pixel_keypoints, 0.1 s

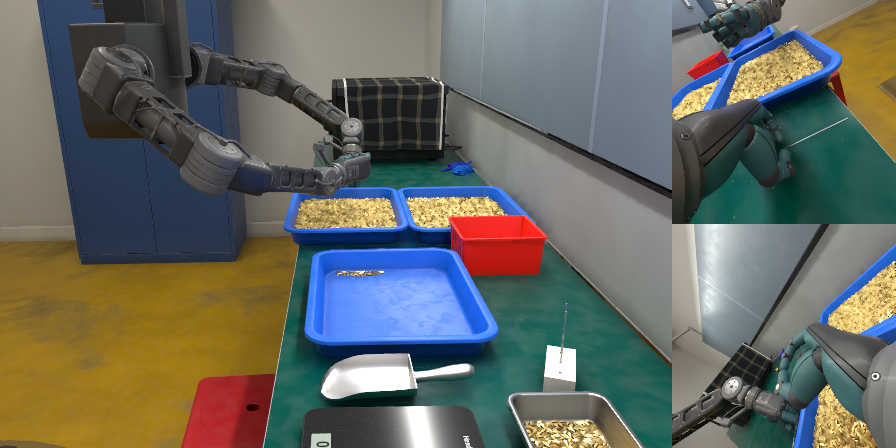R 47 -184 1651, -8 -31 95, 100 -5 7, 0, tips 19 38 107, 21 52 108, 7 45 63, -10 43 56. L 24 -83 1868, -15 95 27, -13 -29 95, 5, tips 18 -33 106, 18 -61 108, 6 -44 74, -10 -40 66. Base. Camera 488, -2 -95 -31

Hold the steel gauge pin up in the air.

R521414500t501507497i499494497m500500500r500499500 L512405501506459503507463499t499501501i499500500m500500500r500500500 B500500500
